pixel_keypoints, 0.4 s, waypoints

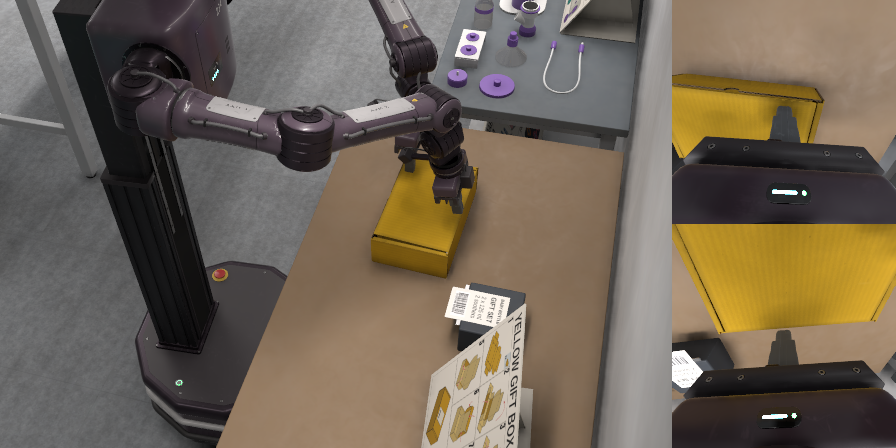R 254 -35 1815, 25 63 73, 28 -77 57, 0. L 165 -129 1935, 1 72 69, 34 -65 68, 0. Base. Camera 1456, -6 -67 -74

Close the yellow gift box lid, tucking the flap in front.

R612415500619479500620468500 L575356507575415506572423506 B500500500
